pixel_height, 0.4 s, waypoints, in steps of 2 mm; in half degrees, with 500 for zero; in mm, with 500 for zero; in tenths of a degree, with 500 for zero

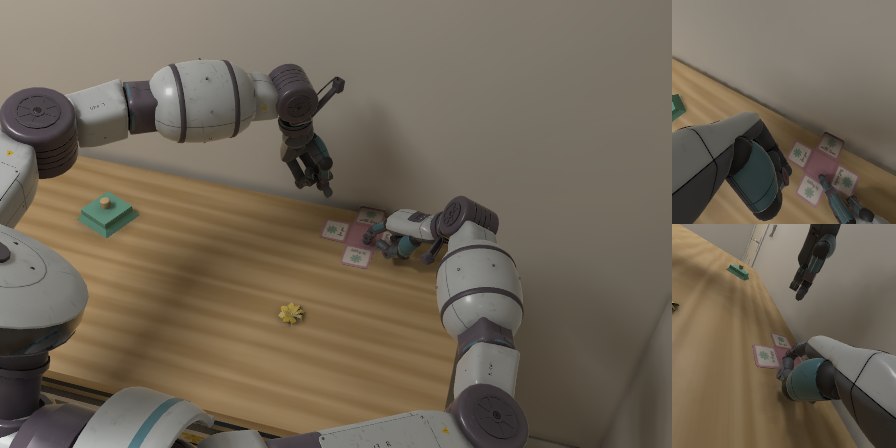R 167 1229 1190, -9 99 11, -64 -14 76, 0, tips 44 96 117, 40 136 149, 7 49 80. L 10 1097 1254, 50 79 -35, 51 -60 -62, 0, tips 30 -55 100, 26 -60 154, 8 -54 93. Base. Camera 2055, 2 69 73, 100 -3 0

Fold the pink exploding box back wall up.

R397260410t500500500i500501500m500500500 L324189479t501500500i500500500m500500500
